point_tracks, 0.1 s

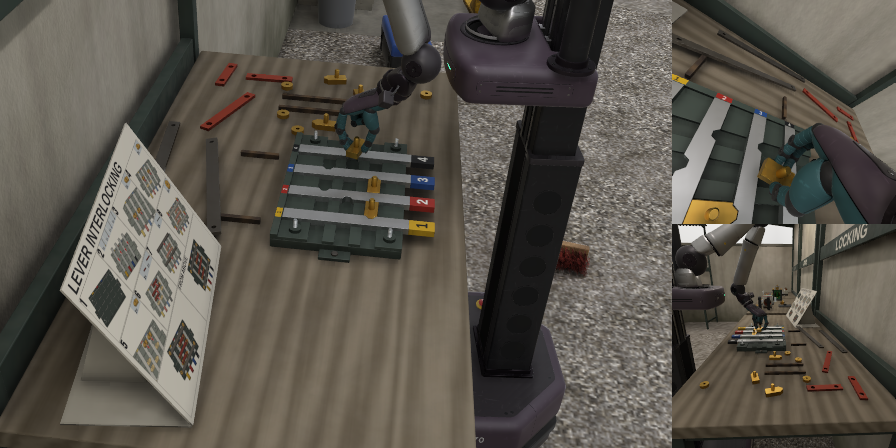R 42 -165 1658, -5 79 61, -91 -29 31, 20, tips 15 28 124, 23 63 125, 7 64 125, -10 42 56, -22 42 51. Base. Camera 951, 5 -80 -60
0: (359.2, 92.1, 1.585)
1: (364.1, 146.1, 1.651)
2: (346.4, 141.1, 1.664)
3: (0.015, 0.028, 0.124)
4: (0.023, 0.063, 0.125)
5: (0.007, 0.064, 0.125)
6: (-0.010, 0.042, 0.056)
7: (-0.022, 0.042, 0.051)
base: (0.000, 0.000, 0.000)

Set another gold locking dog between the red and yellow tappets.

0: (355.0, 110.9, 1.520)
1: (356.9, 164.9, 1.591)
2: (344.4, 162.7, 1.595)
3: (0.018, 0.055, 0.114)
4: (0.021, 0.048, 0.120)
5: (0.006, 0.052, 0.120)
6: (-0.011, 0.043, 0.056)
7: (-0.021, 0.042, 0.051)
base: (0.000, 0.000, 0.001)
